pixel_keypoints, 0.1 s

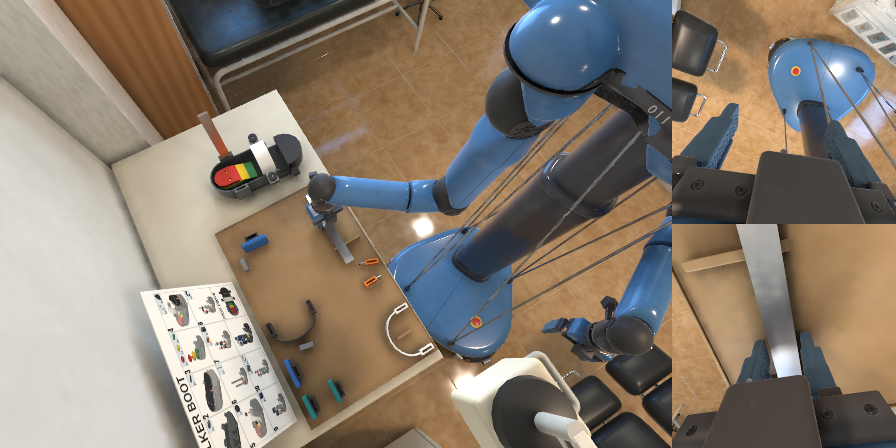R -32 -11 1168, 1 34 94, -86 48 -16, 36. L 582 296 968, 1 34 94, -78 -59 22, 94. Base. Camera 1121, -1 -34 -94

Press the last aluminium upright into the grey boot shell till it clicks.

R487470500491491498486495503 L757669500 B500500500
